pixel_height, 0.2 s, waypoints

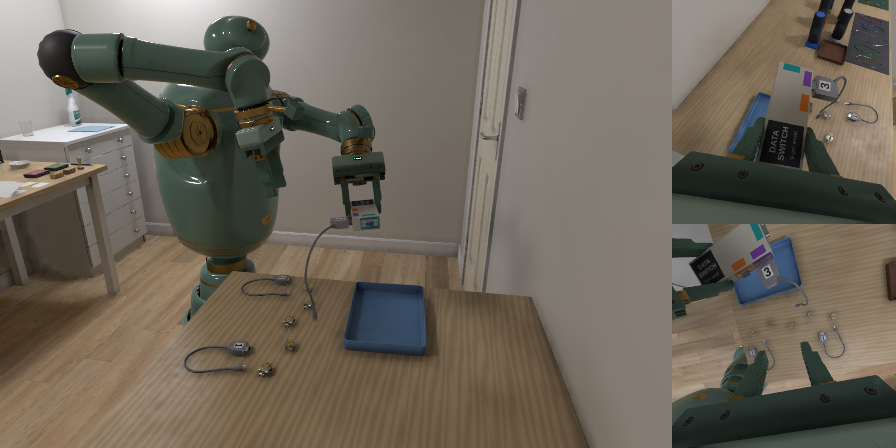R -118 253 854, 21 98 0, -19 4 -98, 46. L 54 321 912, 8 72 -69, -100 10 -1, 52. Camera 559, 0 36 93, 100 1 0

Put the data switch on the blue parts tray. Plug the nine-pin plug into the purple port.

R274185307500500501500 L374224212492490507490
